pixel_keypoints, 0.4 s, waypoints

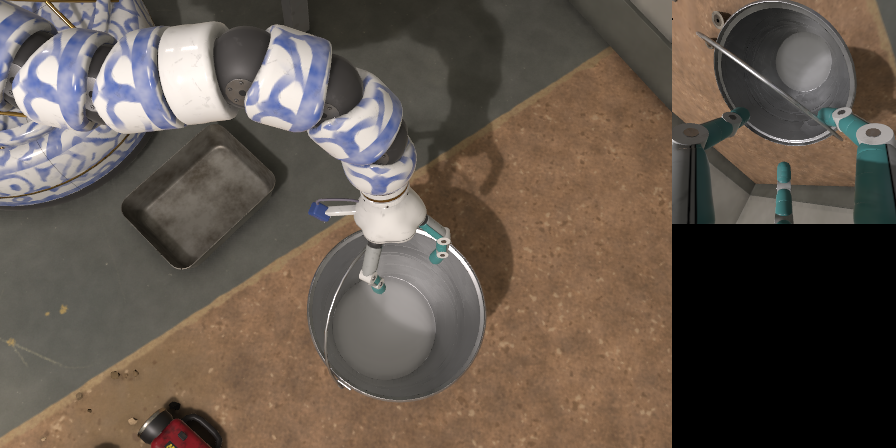R 88 47 807, 19 59 78, 56 -72 41, 85, tips 0 -51 147, 44 25 147, -44 25 147. Camera 1147, 0 -28 -96

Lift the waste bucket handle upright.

R569531467562615509607520468t500500500i500500500m500501500
